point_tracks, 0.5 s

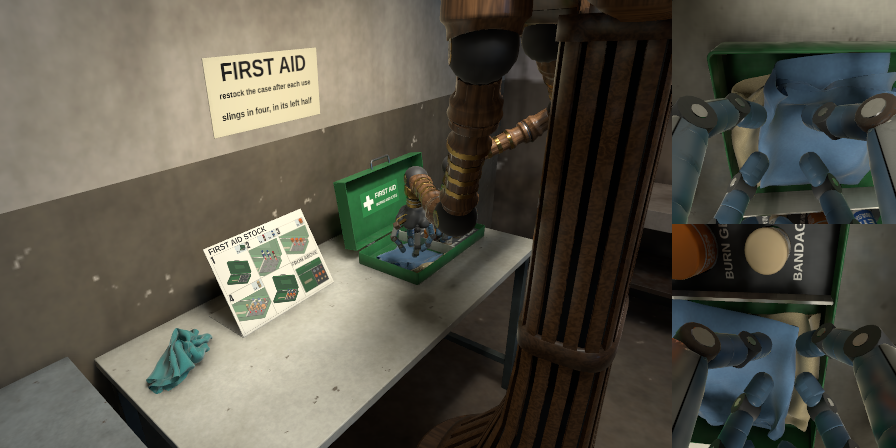R 412 43 1798, -7 91 40, 6 40 -91, 37, tips 0 -29 179, 28 0 179, 0 28 179, -28 0 179. L 286 88 1702, 5 87 49, -100 7 -2, 50, tips 0 35 179, 35 0 179, 0 -35 179, -35 0 179. Base. Camera 1678, -5 -92 -40
0: (444.8, 205.6, 1.750)
1: (438.0, 230.9, 1.824)
2: (441.8, 237.1, 1.772)
3: (0.000, -0.029, 0.179)
4: (0.028, 0.000, 0.179)
5: (0.000, 0.028, 0.179)
6: (-0.028, 0.000, 0.179)
10: (413.1, 218.5, 1.643)
11: (402.6, 247.4, 1.701)
12: (421.2, 246.0, 1.703)
13: (0.000, 0.035, 0.179)
14: (0.035, 0.000, 0.179)
15: (0.000, -0.035, 0.179)
16: (-0.035, 0.000, 0.179)
base: (0.000, 0.000, 0.000)

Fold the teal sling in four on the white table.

0: (444.7, 190.6, 1.732)
1: (438.6, 217.0, 1.805)
2: (442.5, 222.7, 1.752)
3: (0.000, -0.028, 0.179)
4: (0.029, 0.000, 0.179)
6: (-0.029, 0.001, 0.179)
10: (410.9, 204.9, 1.612)
11: (400.3, 235.1, 1.667)
12: (419.4, 233.8, 1.669)
13: (0.000, 0.035, 0.178)
15: (0.000, -0.034, 0.179)
